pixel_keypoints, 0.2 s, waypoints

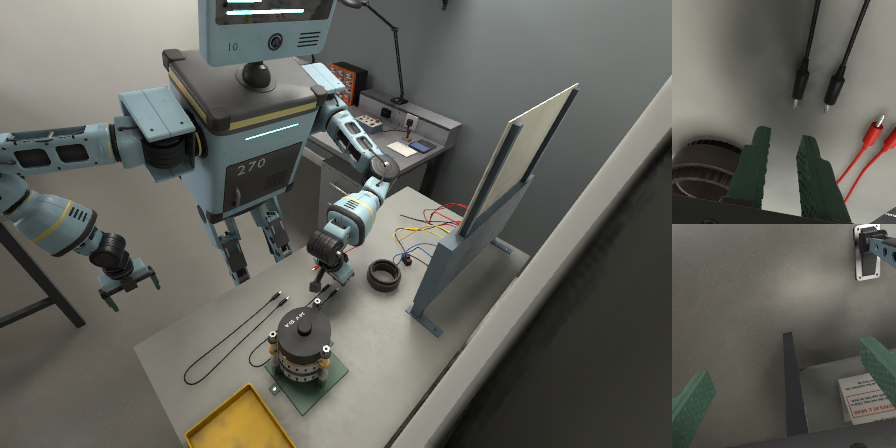R -615 222 950, -8 73 67, 72 -43 55, 110. L 10 167 934, 18 53 83, -72 -50 48, 22. Base. Camera 1563, 9 -75 -66

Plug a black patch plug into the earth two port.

R286569500 L489569511492585511502596513 B500500500
